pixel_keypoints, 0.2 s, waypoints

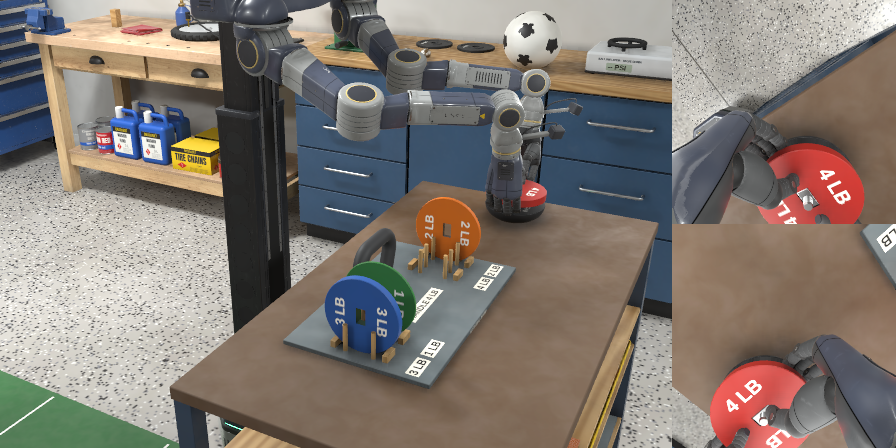R 404 -65 1721, 29 27 92, -16 96 -24, 38, tips 15 21 124, 21 77 125, 4 72 125, -13 73 122, -28 75 109. L 438 -94 1801, -33 86 -40, -26 -49 -83, 19, tips 15 -31 124, 22 -65 126, 4 -64 126, -12 -67 122, -28 -60 109. Base. Camera 729, -2 -91 -41

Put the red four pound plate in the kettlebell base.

R673427498679434499675475497t500496500i500501500m500500499r501501499l500504500 L696374499684432503685440497t500498499i500503499m500502499r500501500l500500500 B500500500
